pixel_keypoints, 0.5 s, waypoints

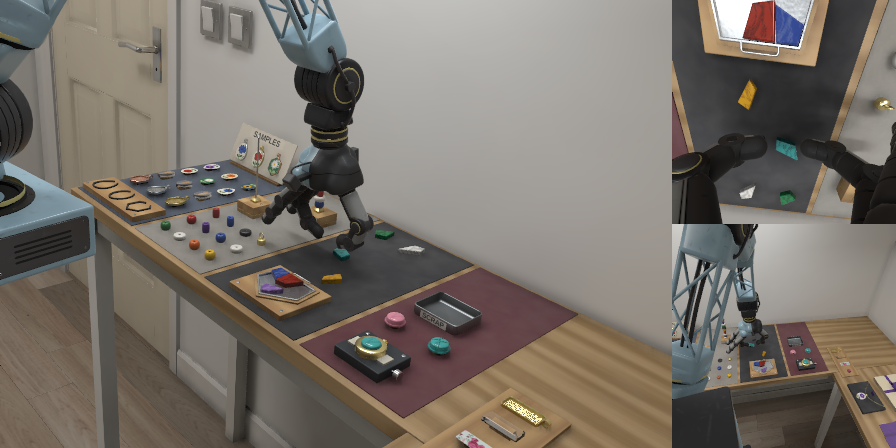R -10 28 1189, 0 90 44, -73 -30 61, 36, tips 0 -31 158, 30 125 157, 0 28 160, -30 125 157. Base. Camera 539, 9 -91 -39

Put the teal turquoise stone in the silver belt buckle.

R512435535515536534494521527t500500501i500500500m500500500r500499501 B500500500
